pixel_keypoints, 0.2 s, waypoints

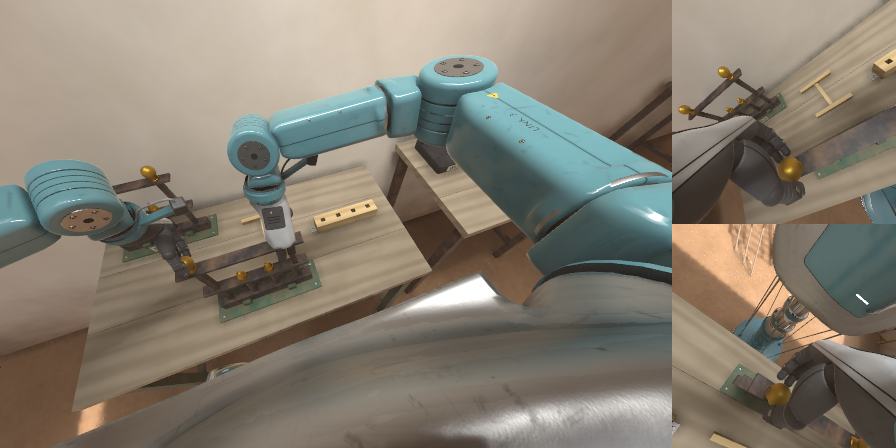R -110 22 493, -14 17 98, 16 98 -15, 40, tips 15 19 125, 21 75 126, 4 74 125. L -311 78 457, 18 80 57, 53 40 -75, 40, tips 15 -19 124, 21 -74 125, 4 -75 125. Base. Head -21 57. Camera 727, 0 -54 -84

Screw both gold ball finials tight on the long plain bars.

R457488522441494496458531508t500500500i500501499m499500500 L293495476354561508340551491t500501500i500500500m500499500 B500500500 E500500
